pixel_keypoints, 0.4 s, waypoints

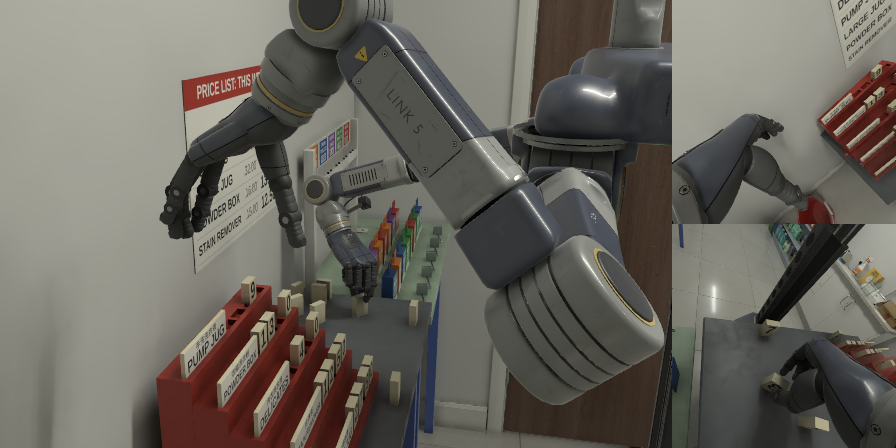R 52 149 1416, 1 96 30, 62 23 -75, 11, tips 15 28 125, 15 65 125, 6 43 74, -10 41 66, -22 39 60. L -93 5 659, 1 96 30, 92 11 -37, 96, tips 15 12 123, 21 -106 124, 4 -106 125, -13 -107 122, -28 -104 102. Base. Camera 610, 0 -96 -30

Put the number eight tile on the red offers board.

R523525501520602499527607503t500506499i500496500m500500500r500500500l500500500 L401325500459516500358496500 B500500500
